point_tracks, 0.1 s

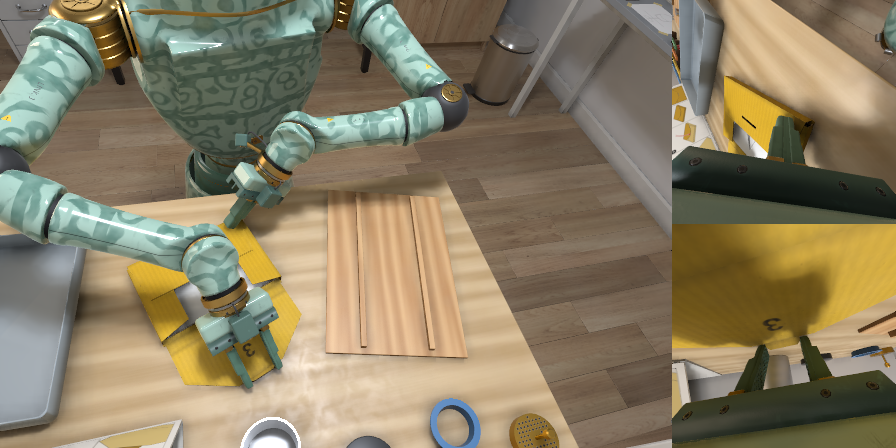R -119 233 659, 33 90 28, 81 -42 40, 42. L -202 -6 800, -63 71 32, 53 9 85, 0. Base. Camera 1479, 11 -57 -81
0: (230.0, 305.2, 0.626)
1: (242.7, 379.9, 0.647)
2: (277.3, 357.8, 0.671)
10: (266.6, 174.0, 0.762)
11: (234.7, 220.5, 0.809)
12: (227.1, 219.6, 0.792)
base: (0.000, 0.000, 0.000)

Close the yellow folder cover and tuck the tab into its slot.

0: (227.1, 302.1, 0.641)
1: (238.4, 381.2, 0.646)
2: (281.0, 353.6, 0.677)
10: (265.6, 177.3, 0.767)
11: (235.0, 223.4, 0.816)
12: (227.3, 222.7, 0.799)
